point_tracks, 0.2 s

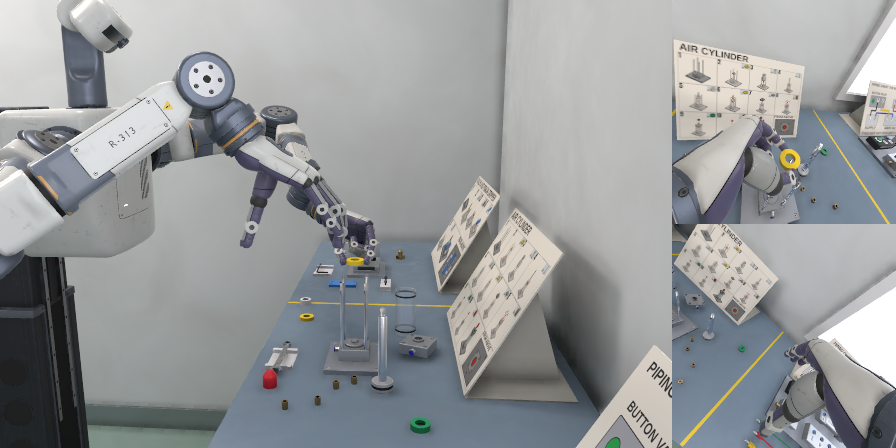R -58 18 803, 1 98 20, 100 -3 8, 96, tips 15 -12 123, 21 106 124, 4 106 125, -13 107 122, -28 104 102. L 38 68 1192, -1 78 -63, -100 1 2, 17, tips 15 -24 124, 15 -68 126, 6 -45 64, -10 -42 58, -21 -41 52. Base. Camera 517, -1 -98 -20
0: (288.5, 145.2, 0.779)
1: (246.5, 238.1, 0.799)
2: (334.8, 235.5, 0.808)
3: (0.015, -0.012, 0.123)
4: (0.021, 0.106, 0.124)
5: (0.004, 0.106, 0.125)
6: (-0.013, 0.107, 0.122)
7: (-0.028, 0.104, 0.102)
10: (353.7, 210.7, 1.267)
11: (345.0, 257.9, 1.192)
12: (364.0, 257.7, 1.191)
13: (0.015, -0.024, 0.124)
14: (0.015, -0.068, 0.126)
15: (0.006, -0.045, 0.064)
16: (-0.010, -0.042, 0.058)
17: (-0.021, -0.041, 0.052)
base: (0.000, 0.000, 0.000)

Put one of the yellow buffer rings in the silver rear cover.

0: (288.6, 145.3, 0.779)
1: (246.5, 238.3, 0.799)
2: (334.8, 235.7, 0.808)
10: (353.6, 214.7, 1.269)
11: (348.9, 261.8, 1.193)
12: (360.2, 261.7, 1.193)
13: (0.016, -0.031, 0.123)
14: (0.016, -0.061, 0.124)
16: (-0.010, -0.041, 0.058)
